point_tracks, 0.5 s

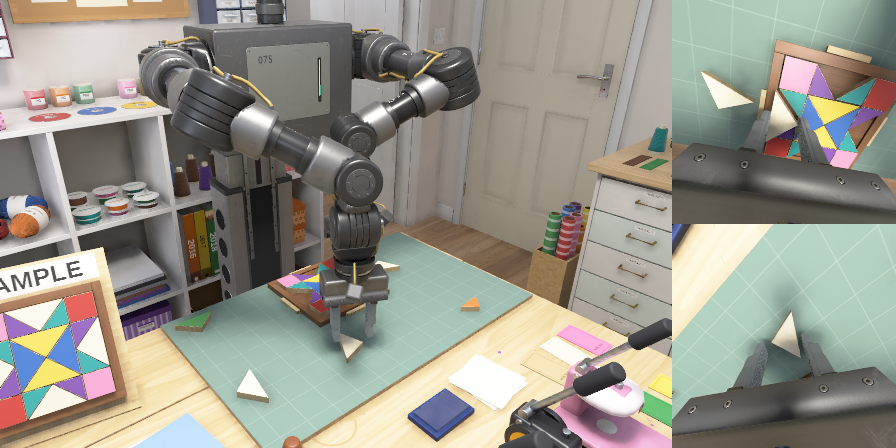R 30 191 908, 0 91 42, -98 9 -19, 49. L 32 86 1117, 0 91 42, -77 27 -57, 38. Base. Camera 604, 0 -91 -42
0: (352.7, 272.0, 0.857)
1: (370.4, 327.9, 0.914)
2: (332.8, 332.8, 0.901)
10: (350.1, 212.2, 1.067)
11: (339.5, 266.5, 1.100)
12: (359.4, 258.3, 1.134)
base: (0.000, 0.000, 0.000)

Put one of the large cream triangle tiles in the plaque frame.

0: (352.7, 279.3, 0.864)
1: (370.2, 334.3, 0.921)
2: (332.9, 339.3, 0.908)
10: (349.9, 216.3, 1.070)
11: (340.4, 269.9, 1.105)
12: (358.1, 262.5, 1.135)
